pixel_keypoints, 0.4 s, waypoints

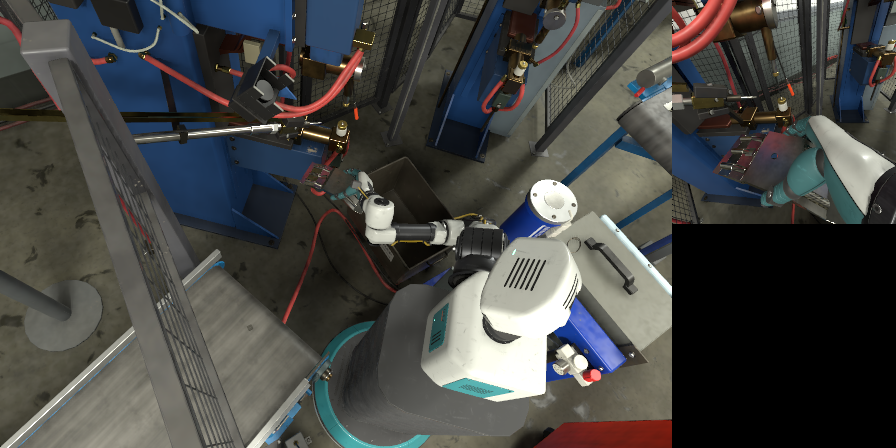R 16 -125 1360, -72 0 70, 41 -81 42, 85, tips 15 -6 125, 21 95 126, 4 92 126, -13 92 122, -29 101 104. Camera 2114, 9 -43 -90

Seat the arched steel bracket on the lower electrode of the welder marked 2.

R539424521506432532524408523t499528502i500484502m502491499r500500500l501498501
